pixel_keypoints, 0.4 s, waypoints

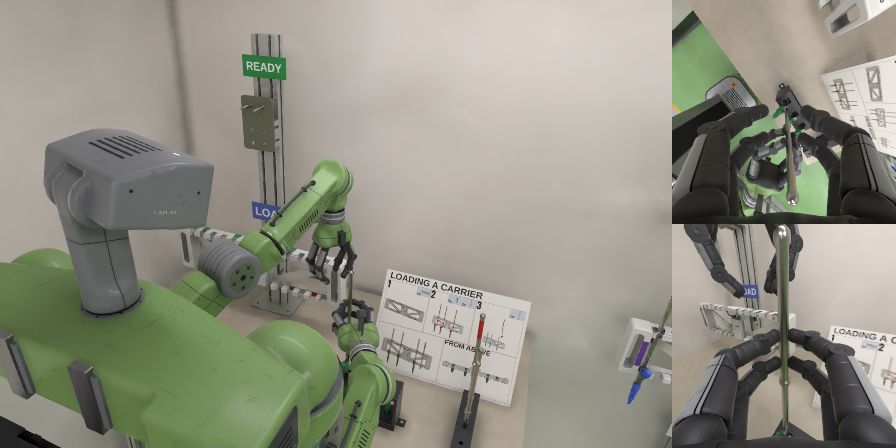R 34 211 1159, -15 -43 89, 99 -5 14, 5, tips 18 -10 147, 18 11 146, -18 11 146, -18 -11 146. L -12 122 1176, -2 89 46, 83 -24 50, 34, tips 18 25 147, 18 -25 147, -18 -25 147, -18 25 146. Base. Camera 1056, 2 -89 -46

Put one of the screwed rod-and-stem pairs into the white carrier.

R522607461509564465516564464t500513494i500480489m500481490r500517492 L456485559465541557448551556t500499500i500501500m500500500r500499500 B500500500
